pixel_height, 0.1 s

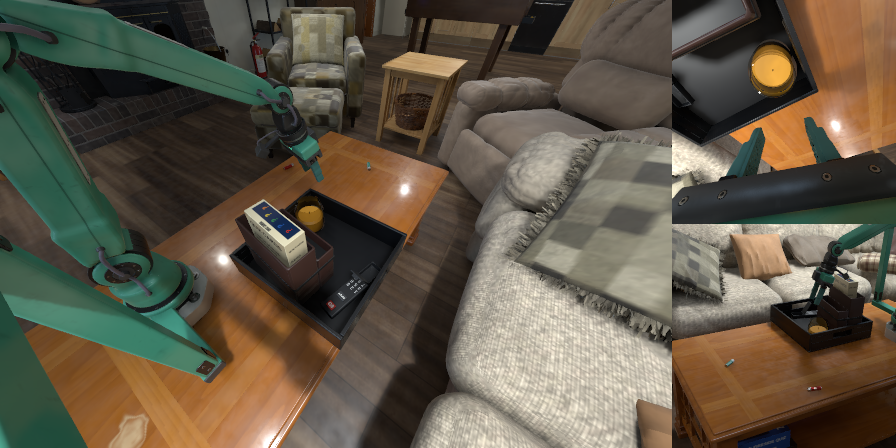R -65 373 524, 24 95 20, -63 0 77, 53. Camera 584, 0 75 66, 100 0 0

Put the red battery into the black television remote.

R303163196504499503479
